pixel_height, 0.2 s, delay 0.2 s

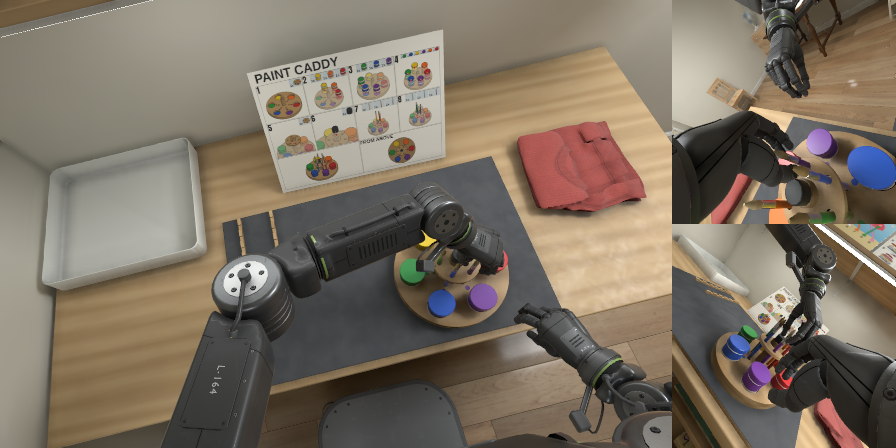R 271 758 116, -22 91 34, -49 -41 77, 20, tips 13 23 104, 20 56 105, 5 55 105, -8 34 56, -18 33 50. L 191 739 228, 3 100 4, -95 2 30, 19, tips 12 -23 105, 20 -55 106, 5 -55 106, -8 -34 55, -18 -34 49. Base. Camera 894, -8 91 40, 100 9 0

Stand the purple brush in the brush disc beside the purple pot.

R537282171485497489500t500500500i500499499r500500500l500500500 L477255212500498500499t500500499i500500500m500500500r500500500l500500500 B500500500
